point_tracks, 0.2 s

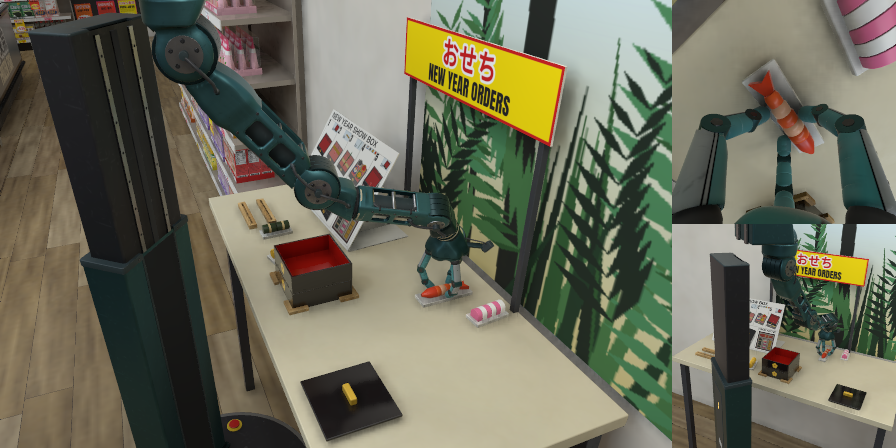R 259 148 1318, 1 87 49, -66 38 -65, 39, tips 0 -28 152, 25 14 153, -24 14 153. Base. Camera 810, -2 -87 -49
0: (446.4, 241.8, 1.260)
1: (448.5, 278.9, 1.338)
2: (435.5, 289.9, 1.299)
3: (0.000, -0.028, 0.152)
4: (0.025, 0.014, 0.153)
5: (-0.024, 0.014, 0.153)
base: (0.000, 0.000, 0.000)

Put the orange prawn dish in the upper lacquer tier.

0: (446.4, 241.8, 1.260)
1: (447.7, 279.5, 1.336)
2: (436.3, 289.2, 1.302)
3: (0.000, -0.024, 0.151)
4: (0.020, 0.012, 0.151)
5: (-0.019, 0.011, 0.151)
base: (0.000, 0.000, 0.001)
